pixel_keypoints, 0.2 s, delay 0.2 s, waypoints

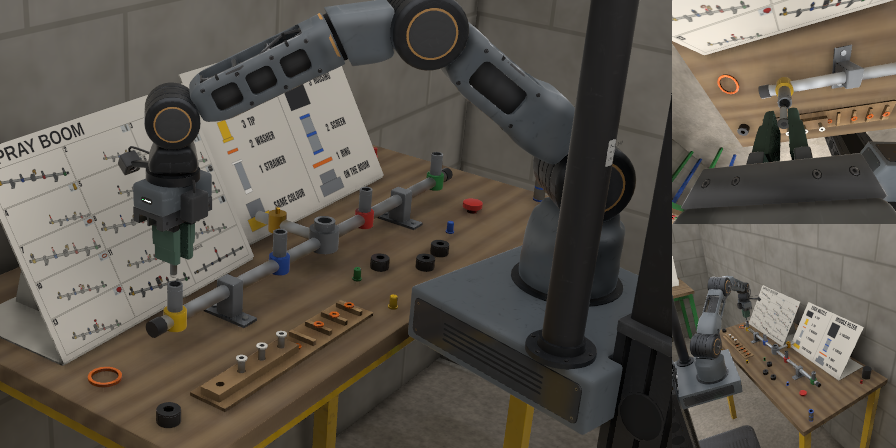R -216 34 1493, -5 91 41, 58 -31 75, 14. Base. Camera 798, 5 -91 -41

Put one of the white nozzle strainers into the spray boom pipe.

R337439507330567508346557506
